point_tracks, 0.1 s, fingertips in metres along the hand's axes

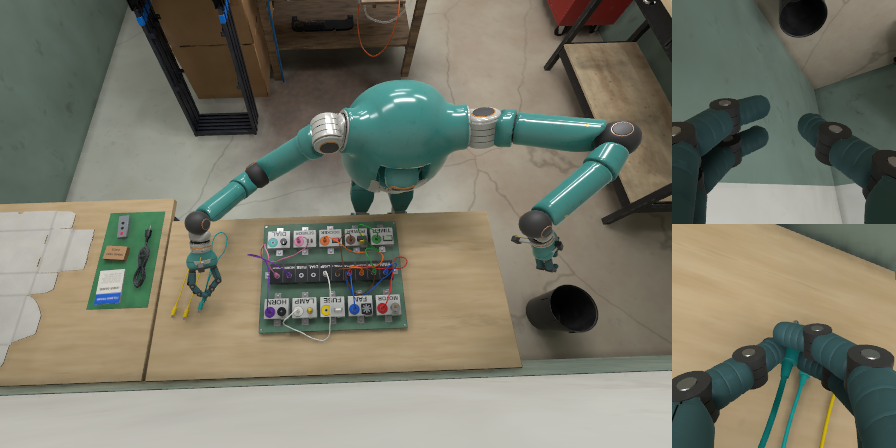R -421 222 1029, -1 96 28, -92 10 -38, 0, tips 0 -7 144, 12 1 144, -12 15 147. L 652 106 960, 62 45 64, 43 -88 20, 18, tips 0 18 145, 12 -17 146, -12 -18 147. Base. Camera 1951, -1 -38 -93
0: (200.8, 257.0, 0.996)
1: (208.2, 291.1, 1.033)
2: (201.6, 292.2, 1.026)
3 thumb: (0.000, -0.007, 0.144)
4 index: (0.012, 0.001, 0.144)
5 middle: (-0.012, 0.015, 0.147)
10: (543.1, 241.7, 0.883)
11: (553.1, 252.3, 0.964)
12: (549.3, 263.8, 0.956)
13 thumb: (0.000, 0.018, 0.145)
14 index: (0.012, -0.017, 0.146)
15 middle: (-0.012, -0.018, 0.147)
base: (0.000, 0.000, 0.000)

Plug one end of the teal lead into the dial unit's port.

0: (198.4, 249.2, 0.959)
1: (210.0, 283.2, 1.003)
2: (203.4, 284.1, 1.000)
3 thumb: (0.000, 0.001, 0.140)
4 index: (0.012, -0.003, 0.142)
5 middle: (-0.012, 0.002, 0.142)
10: (543.1, 241.8, 0.883)
11: (553.1, 252.3, 0.964)
12: (549.3, 263.8, 0.957)
14 index: (0.012, -0.017, 0.147)
